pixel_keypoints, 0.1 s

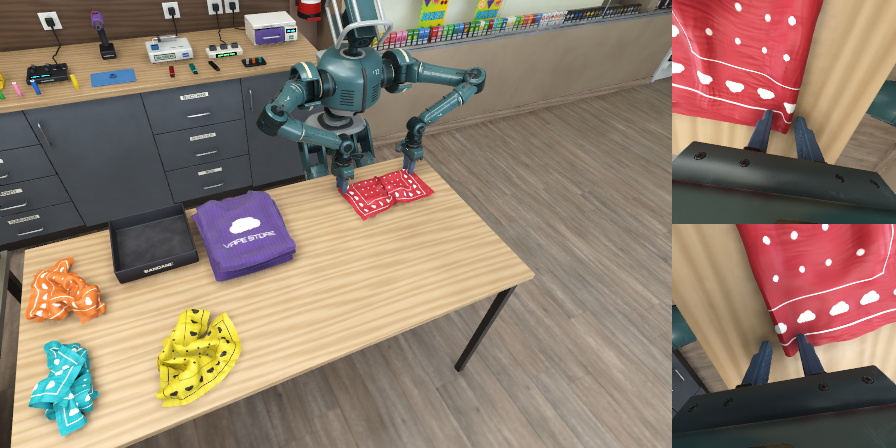R 23 -149 1666, -4 73 68, 43 63 -65, 35. L 316 -242 1780, -3 73 68, -43 -63 65, 31. Base. Camera 1102, 6 -69 -72

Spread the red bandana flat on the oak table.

R506409501503442499506450504 L575382500568414497574421502 B500500500
